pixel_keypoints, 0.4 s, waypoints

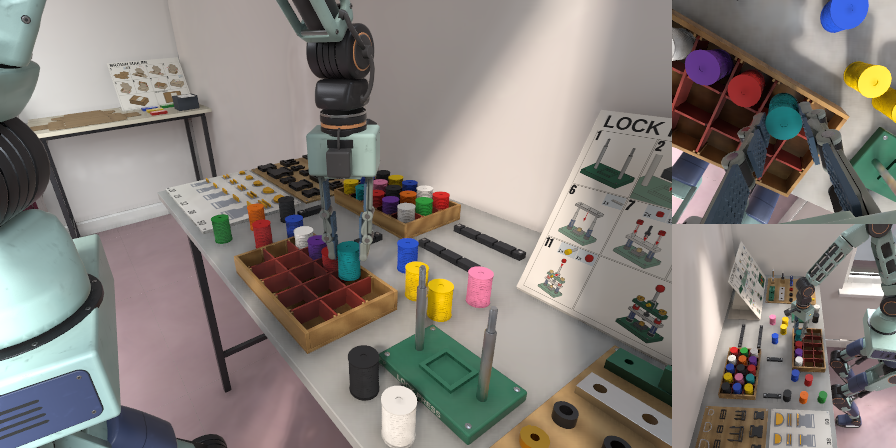R 19 33 652, 5 90 43, 98 4 -20, 35. Base. Camera 1184, -5 -90 -43

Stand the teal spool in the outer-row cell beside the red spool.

R508451520496553518528556520 B500500500
